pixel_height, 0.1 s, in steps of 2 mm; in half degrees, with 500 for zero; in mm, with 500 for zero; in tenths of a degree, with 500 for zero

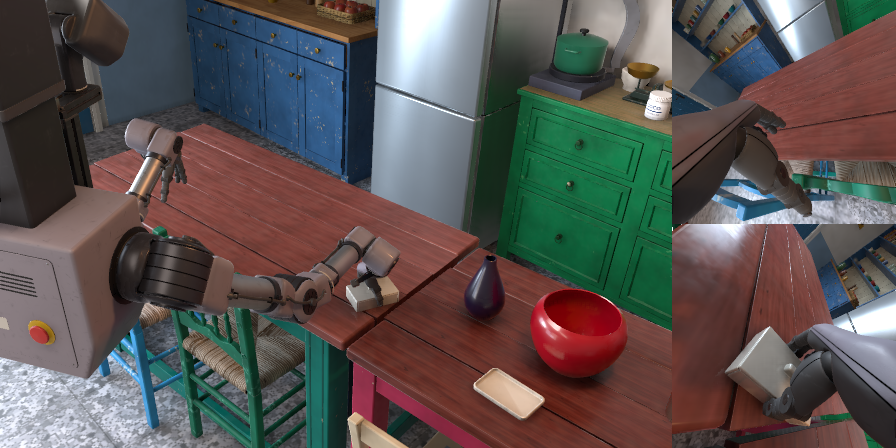R 114 1096 1438, 24 97 10, -38 0 92, 68, tips 17 9 125, 25 92 127, 5 92 125, -15 92 121, -36 87 110. L -435 876 1609, -3 100 -2, -19 -3 -98, 96, tips 15 12 123, 26 -105 124, 5 -106 125, -16 -106 122, -40 -102 103. Base. Camera 1898, 1 52 85, 100 -1 0

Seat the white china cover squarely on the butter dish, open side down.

R373290406500501500485t502536493i499486501m500488499r500493500l499503499 L172188511 B500500500
